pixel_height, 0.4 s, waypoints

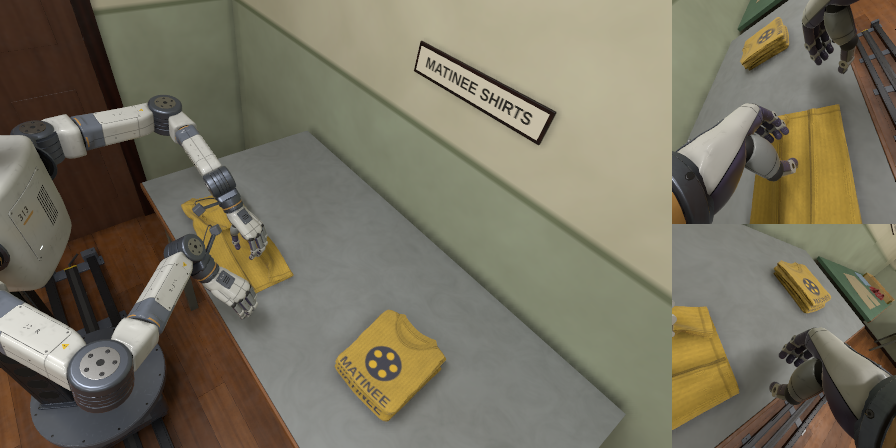R -180 943 621, 4 100 7, 95 -2 -31, 41, tips 15 19 124, 21 75 126, 4 75 126, -13 75 122, -28 77 109. L -194 943 800, -7 100 -5, -86 -3 52, 41, tips 15 -19 124, 21 -75 125, 4 -75 126, -13 -75 122, -28 -77 109. Base. Camera 1026, 6 71 70, 100 -8 0

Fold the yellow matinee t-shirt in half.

R237287062506540499501t500500500i500499500m500500500r500500500l500500500 L276261063494557502501t500500500i500500500m500500500r500501500l500500500 B500500500
